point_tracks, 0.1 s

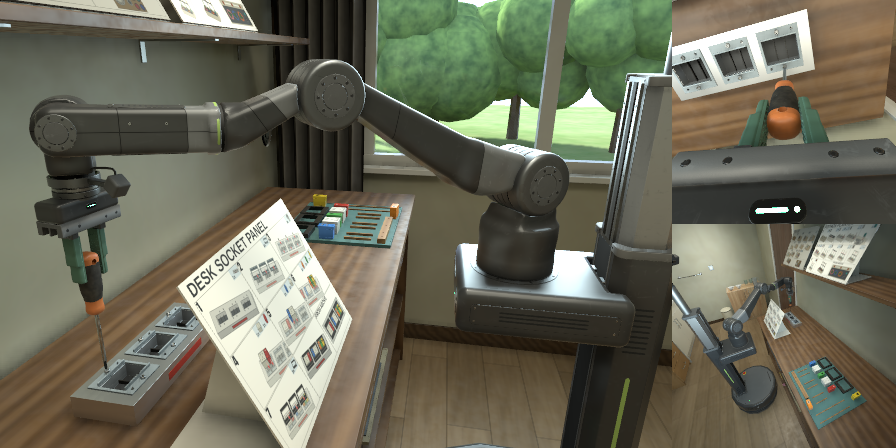R -380 71 772, 0 95 32, -35 30 -89, 31. Base. Camera 541, 0 -95 -32
0: (76.2, 193.9, 0.734)
1: (101.3, 263.0, 0.795)
2: (75.5, 275.5, 0.750)
base: (0.000, 0.000, 0.000)

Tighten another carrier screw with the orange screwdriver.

0: (75.3, 193.8, 0.733)
1: (92.3, 263.9, 0.791)
2: (83.8, 274.6, 0.752)
